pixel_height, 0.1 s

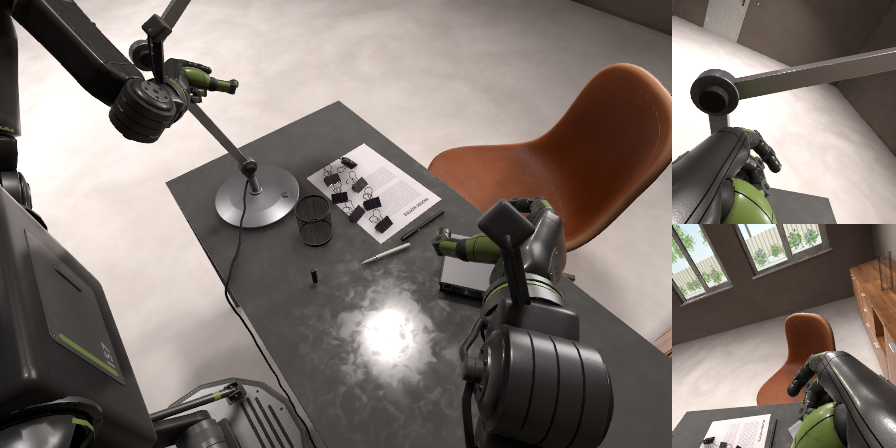R 128 354 281, -36 52 77, 89 -4 45, 39, tips 15 9 118, 15 81 114, 6 44 75, -10 40 66, -21 39 59. L -231 380 650, 60 46 65, 73 0 -68, 37, tips 15 -10 118, 15 -80 114, 6 -44 74, -10 -40 66, -22 -39 60. Camera 774, -5 78 62, 100 7 0

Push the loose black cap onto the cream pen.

R443200431495509530486t501511488i502490494m500500500r500500499l500500500 L220076394500500500487t501489489i501510494m500500500r500500500l500500500
